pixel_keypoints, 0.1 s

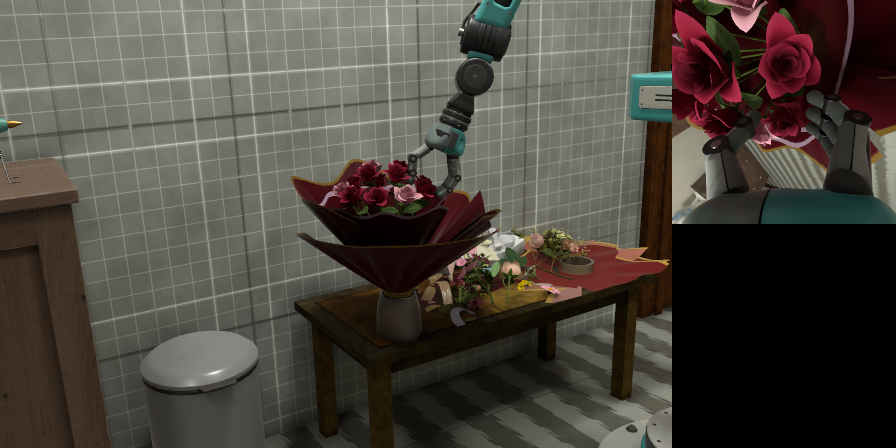R 182 -80 1301, -38 91 18, 92 36 14, 47, tips 0 -32 121, 19 30 123, 0 30 123, -19 31 123. Camera 604, -6 -97 -25

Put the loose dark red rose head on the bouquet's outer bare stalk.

R615351500574423500607444500t500499500i500500500m500500500r500500500
